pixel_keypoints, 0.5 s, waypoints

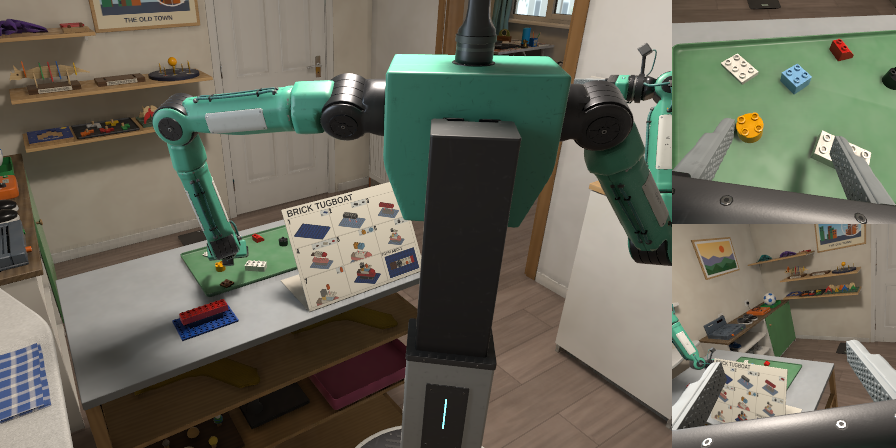R 619 -355 1336, -86 -16 48, 50 -38 77, 110. L -332 97 1618, -12 20 97, 99 -9 14, 88. Base. Camera 1700, -1 -89 -46

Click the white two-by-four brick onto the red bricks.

R789296500733301500740288500 L404541518431547509398544526 B500500500
